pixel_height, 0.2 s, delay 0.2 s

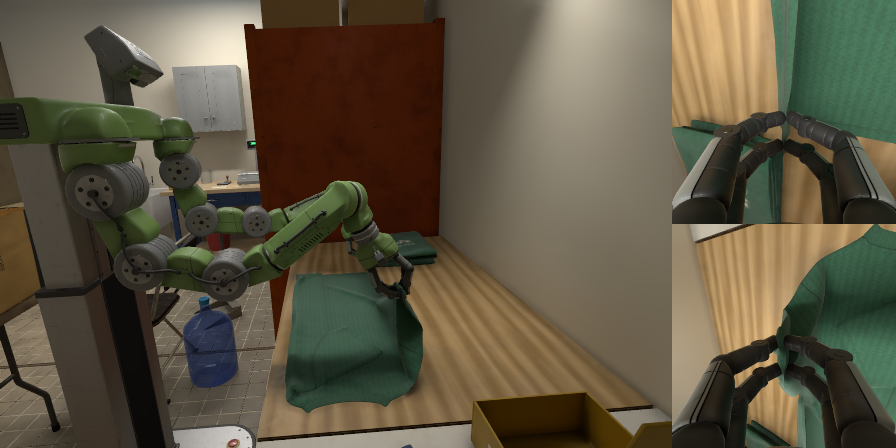R 133 359 756, 47 88 4, -88 48 -8, 0, tips 18 -10 145, 18 6 144, -18 8 144, -18 -9 144. L 88 449 1250, 34 94 2, -94 34 -5, 0, tips 18 9 144, 18 -6 143, -18 -7 143, -18 7 143. Base. Camera 533, -1 25 97, 100 5 0

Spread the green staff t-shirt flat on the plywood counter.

R388288177500508498499t501520489i500473484m500471483r500529483 L360254085500500497500t500481490i500525485m500527484r500473484 B500500500
